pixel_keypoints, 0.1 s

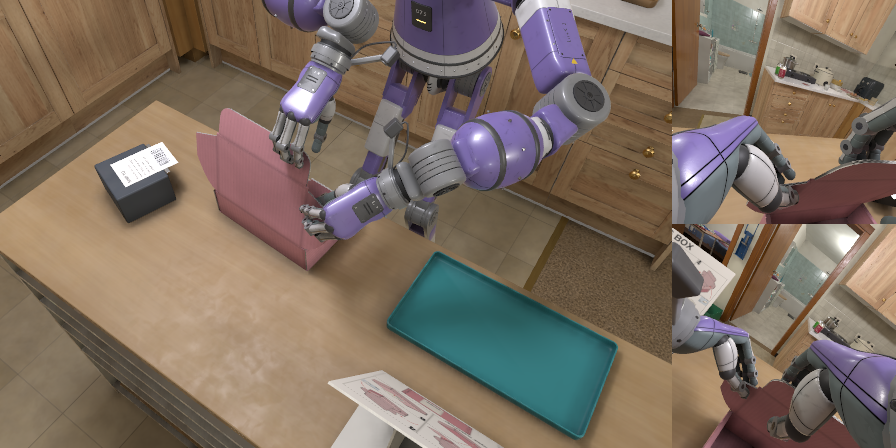R -47 -118 884, -12 73 67, -57 50 -65, 38, tips 15 21 124, 21 74 125, 4 74 125, -13 73 121. L -43 -23 889, -64 2 77, 58 -64 49, 10, tips 14 -27 125, 21 -51 126, 4 -52 125, -12 -51 122. Base. Camera 864, 0 -62 -79

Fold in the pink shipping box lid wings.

R487304540485393528466410529t501500499i500498500m500499500r500500501 L521474498476473496470484501t503471491i499510495m501503497r500502500 B500500500
